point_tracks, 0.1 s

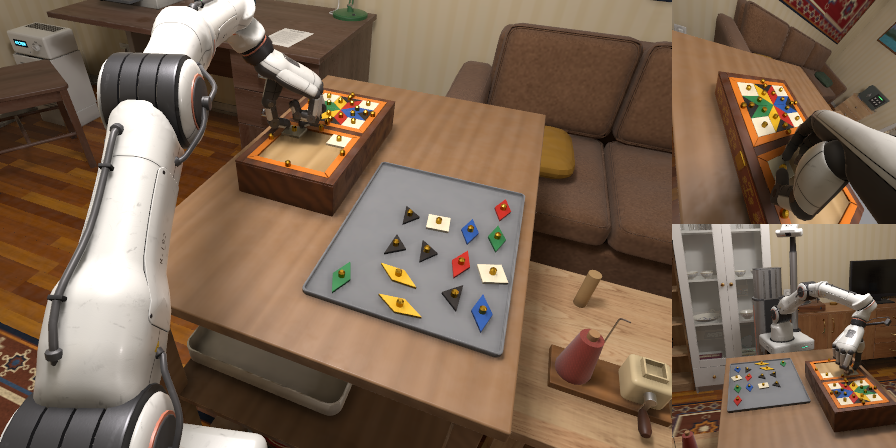R -95 -218 1043, -7 78 62, 96 -11 25, 5, tips 24 47 155, 25 86 157, 9 62 105, -14 58 93, -30 56 84. Base. Camera 578, 3 -77 -63
0: (294.6, 77.2, 0.968)
1: (288.3, 128.5, 1.039)
2: (299.2, 127.8, 1.046)
3: (0.024, 0.047, 0.155)
4: (0.025, 0.086, 0.157)
5: (0.009, 0.062, 0.105)
6: (-0.014, 0.058, 0.093)
7: (-0.030, 0.056, 0.084)
base: (0.000, 0.000, 0.000)

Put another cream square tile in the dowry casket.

0: (294.7, 75.8, 0.965)
1: (288.4, 127.3, 1.037)
2: (299.2, 126.6, 1.044)
3: (0.024, 0.047, 0.154)
6: (-0.014, 0.057, 0.094)
